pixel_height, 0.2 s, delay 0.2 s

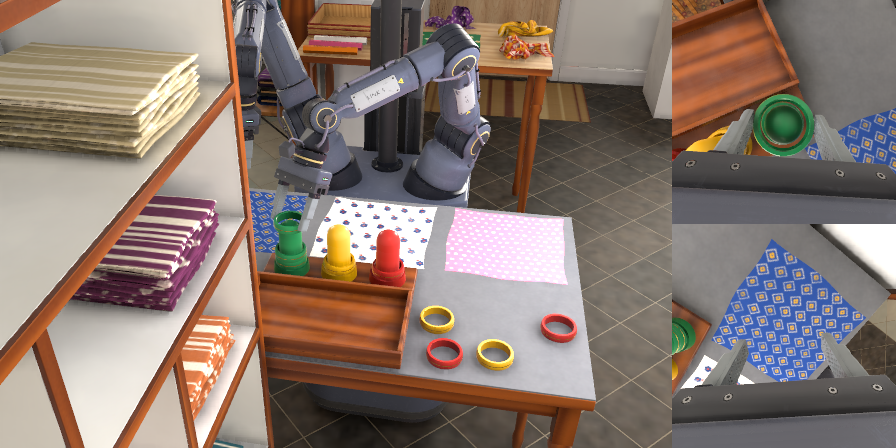R -238 758 1448, -13 99 -7, -47 0 88, 84. L -110 799 1238, -32 87 -38, -77 0 64, 67. Base. Camera 940, -1 55 84, 100 2 0

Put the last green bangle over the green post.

R237155182 L289223129500500500490 B500500500
